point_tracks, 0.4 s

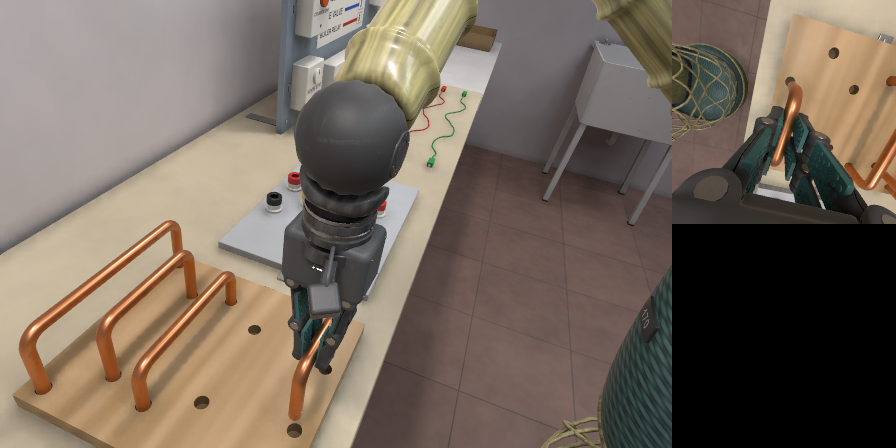R -17 121 480, -13 81 58, -91 -32 25, 13. Camera 479, 12 -81 -58
0: (332.8, 249.0, 0.411)
1: (333.3, 342.2, 0.476)
2: (304.9, 330.0, 0.485)

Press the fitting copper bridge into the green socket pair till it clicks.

0: (341.3, 180.4, 0.459)
1: (333.4, 273.1, 0.523)
2: (321.6, 263.9, 0.534)
